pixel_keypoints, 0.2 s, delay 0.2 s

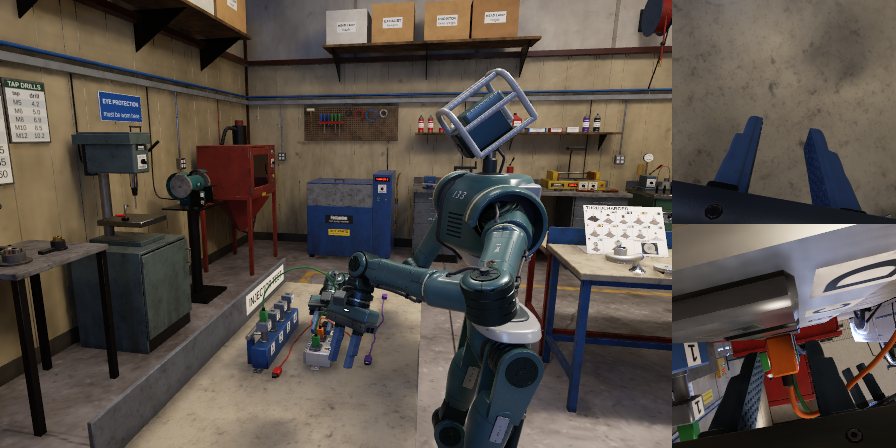R -44 312 1289, -17 57 -80, 98 4 -19, 35. L 11 295 952, -26 96 -8, -73 -14 67, 35. Base. Camera 628, 0 -98 -20

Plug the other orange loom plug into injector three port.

R493592511477638522495641523 L518619500 B500500500
